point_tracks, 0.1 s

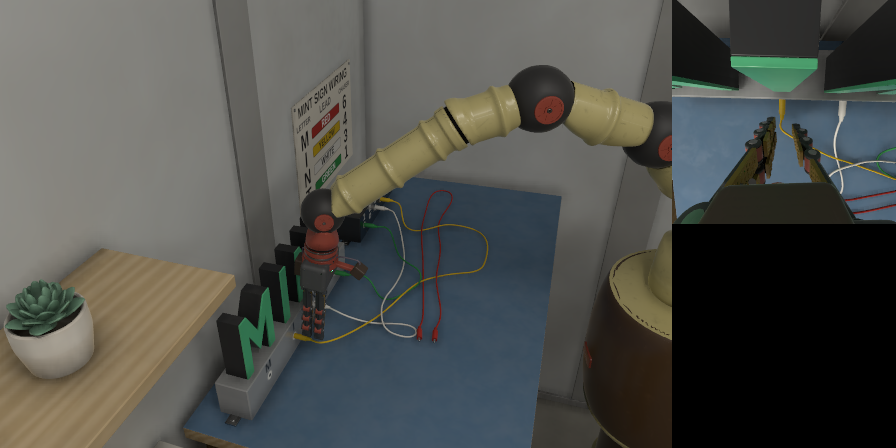R -41 207 1244, -6 83 55, 29 -52 81, 26. Base. Camera 909, -4 -85 -52
0: (318.0, 277.4, 1.177)
1: (311.7, 329.7, 1.225)
2: (318.7, 315.5, 1.262)
base: (0.000, 0.000, 0.000)

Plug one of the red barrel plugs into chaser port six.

0: (330.5, 270.6, 1.171)
1: (324.9, 326.1, 1.212)
2: (329.3, 308.3, 1.259)
